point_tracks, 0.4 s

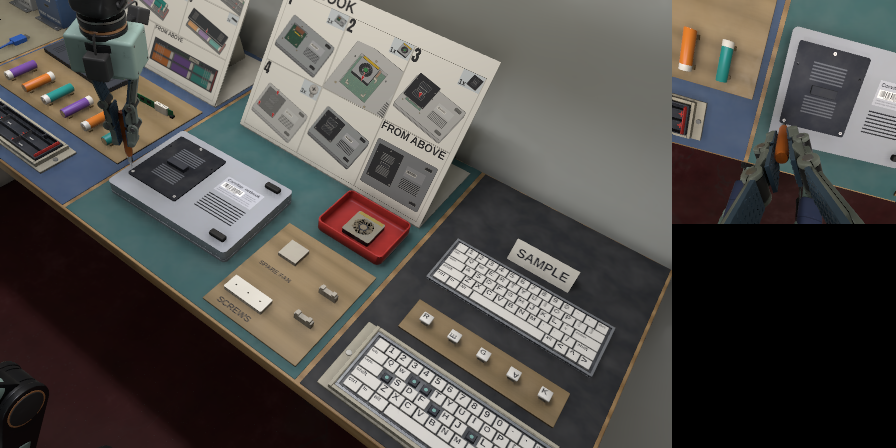R -341 -148 947, -11 68 73, 99 14 2, 11. Base. Camera 739, 9 -68 -73
0: (110.7, 66.2, 0.860)
1: (113.7, 129.9, 0.947)
2: (133.1, 132.6, 0.947)
base: (0.000, 0.000, 0.000)

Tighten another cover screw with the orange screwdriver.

0: (112.5, 65.2, 0.862)
1: (117.6, 134.2, 0.940)
2: (131.2, 127.5, 0.956)
